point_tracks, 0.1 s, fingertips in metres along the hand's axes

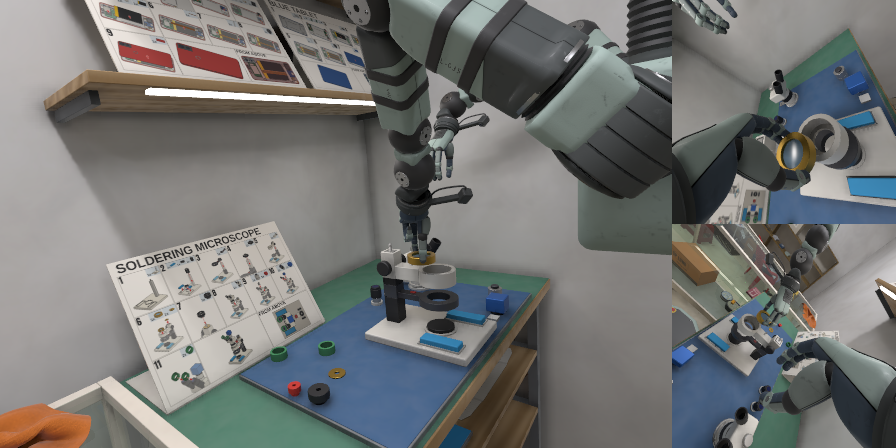R 274 -126 967, 11 98 17, -71 20 -67, 42, tips 13 12 104, 20 67 105, 6 67 105, -8 34 55. L 173 59 771, 10 98 18, -9 19 -98, 50, tips 13 -9 105, 20 -71 106, 5 -72 105, -8 -36 47. Base. Camera 420, -11 -98 -18
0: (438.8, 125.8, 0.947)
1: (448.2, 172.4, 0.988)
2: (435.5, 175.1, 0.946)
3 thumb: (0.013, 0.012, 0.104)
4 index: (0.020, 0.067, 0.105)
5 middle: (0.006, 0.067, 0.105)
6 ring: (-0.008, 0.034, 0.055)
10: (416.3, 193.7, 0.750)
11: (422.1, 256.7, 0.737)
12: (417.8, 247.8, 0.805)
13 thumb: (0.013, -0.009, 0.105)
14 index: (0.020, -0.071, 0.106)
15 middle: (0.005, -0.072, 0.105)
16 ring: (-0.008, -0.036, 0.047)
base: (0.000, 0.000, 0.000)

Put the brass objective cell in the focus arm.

0: (438.8, 126.0, 0.948)
1: (448.1, 172.5, 0.989)
2: (435.5, 175.2, 0.947)
10: (429.9, 195.3, 0.762)
11: (434.2, 256.3, 0.757)
12: (431.9, 249.2, 0.810)
13 thumb: (0.014, -0.021, 0.104)
14 index: (0.020, -0.065, 0.105)
15 middle: (0.005, -0.065, 0.104)
